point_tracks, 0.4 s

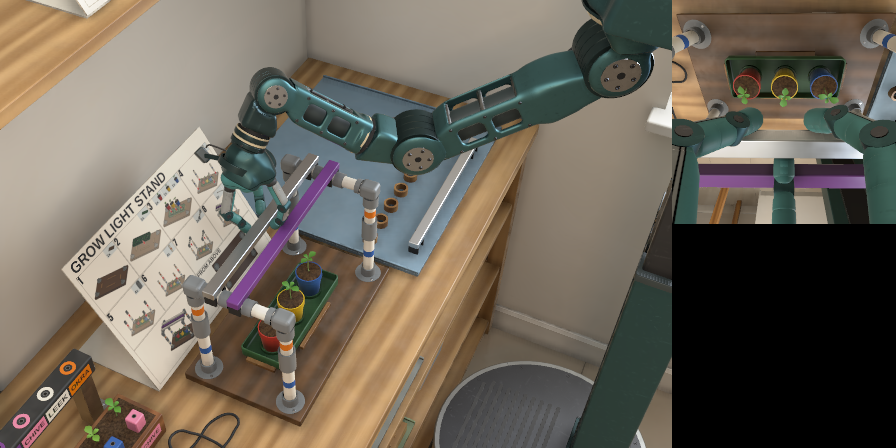R -133 -10 1492, 12 74 66, 82 -45 35, 39, tips 0 -28 152, 24 14 152, -24 14 152. Base. Camera 1327, 0 -70 -71
0: (246.4, 163.1, 1.413)
1: (245.0, 224.7, 1.481)
2: (273.7, 209.8, 1.502)
3: (0.000, -0.028, 0.152)
4: (0.024, 0.014, 0.152)
5: (-0.024, 0.014, 0.152)
base: (0.000, 0.000, 0.000)

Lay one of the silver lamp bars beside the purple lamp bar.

0: (245.9, 160.2, 1.408)
1: (242.1, 223.2, 1.475)
2: (275.5, 206.0, 1.499)
3: (0.000, -0.033, 0.152)
4: (0.029, 0.016, 0.152)
5: (-0.031, 0.018, 0.153)
